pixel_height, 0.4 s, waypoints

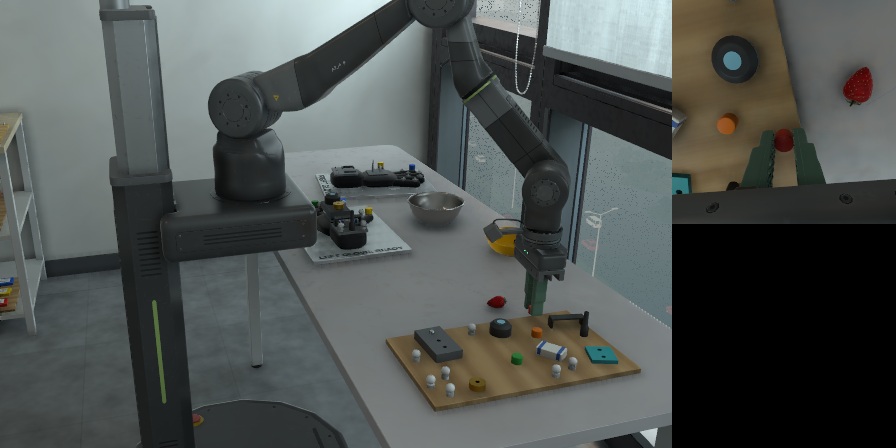R 352 597 1161, 0 100 0, -15 0 99, 17. Base. Camera 637, 0 35 94, 100 0 0

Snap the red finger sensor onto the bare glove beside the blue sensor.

R505251083500497500483 B500500500
